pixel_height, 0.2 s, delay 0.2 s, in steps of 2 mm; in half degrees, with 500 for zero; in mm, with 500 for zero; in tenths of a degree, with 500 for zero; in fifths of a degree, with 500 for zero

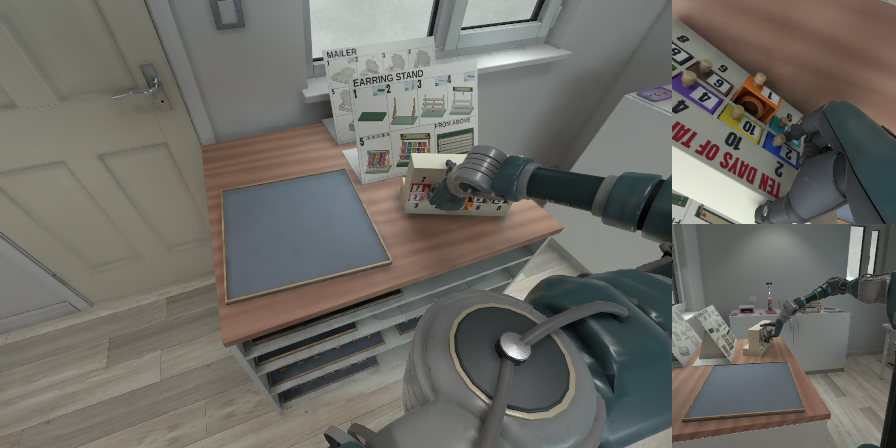R 273 474 573, 4 26 96, -1 97 -26, 49, tips 14 5 126, 16 93 127, 7 44 74, -10 40 66, -22 39 59. Base. Head -50 48. Camera 1420, 0 74 67, 100 0 0

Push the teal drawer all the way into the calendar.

R446179475496500500495t500506500i499506498m500500500r500500500l500500500 B500500500
